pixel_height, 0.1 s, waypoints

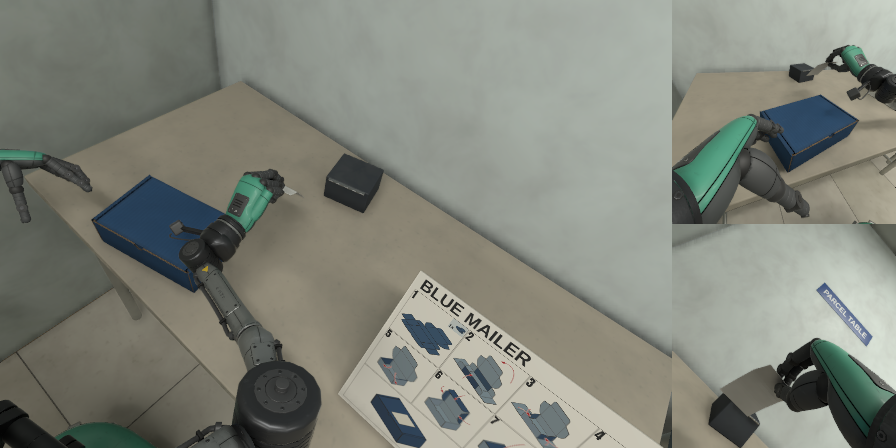R -49 597 585, 58 44 69, 9 -87 48, 0, tips 15 41 123, 24 54 125, 6 51 125, -10 43 56, -22 42 51. L -473 641 537, 52 74 -43, -66 4 -75, 96, tips 15 12 123, 21 -105 124, 4 -106 125, -13 -106 122, -28 -103 103. Base. Camera 775, 10 76 64, 99 -13 0

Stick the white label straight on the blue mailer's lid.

R277186174498499501500t500506498i499496498m500496497r500499500l501500501 L059199131499502501500t500500500i500500500m500500500r500500500l500498500 B503500500
